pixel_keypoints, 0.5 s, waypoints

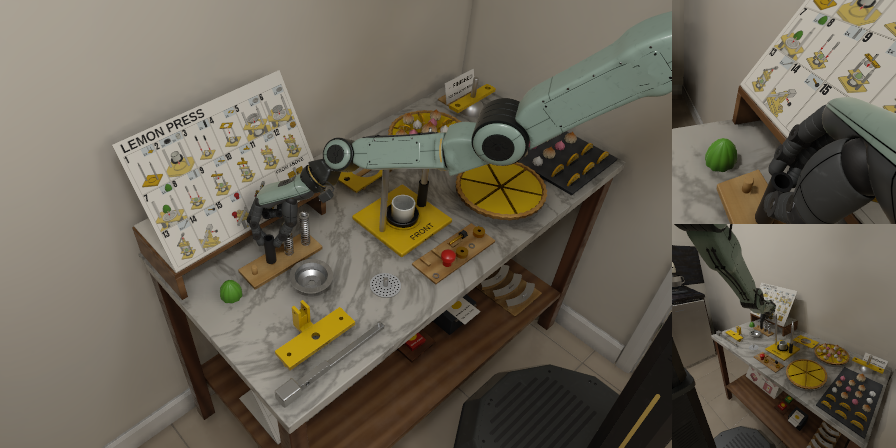R -150 32 1410, -19 87 46, -97 -23 4, 16, tips 20 39 149, 31 75 150, 8 74 149, -13 50 69. Base. Camera 1116, -1 -70 -71

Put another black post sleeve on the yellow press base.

R448415465444490467436487466t501516495i499492498m500492497r500500499 B500500500
